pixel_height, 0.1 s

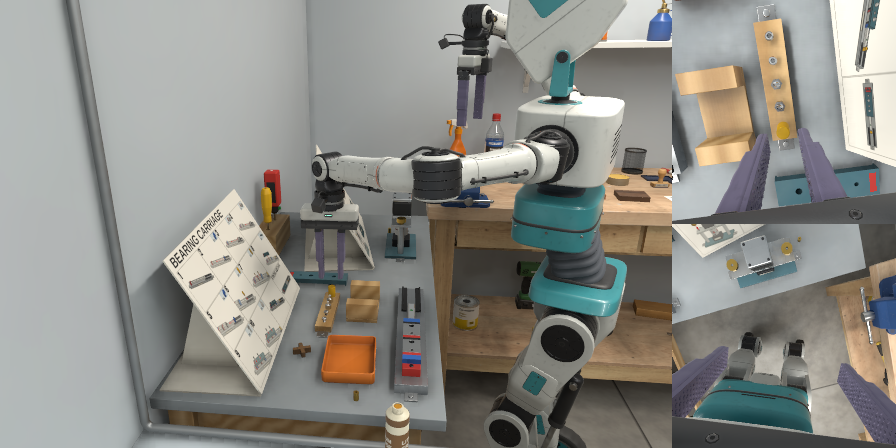R 364 236 1473, 0 100 0, 52 0 85, 128. L -20 546 1152, 0 100 -1, -99 0 13, 34. Base. Camera 623, -1 34 94, 100 2 0

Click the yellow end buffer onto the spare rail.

L331277062501500500500
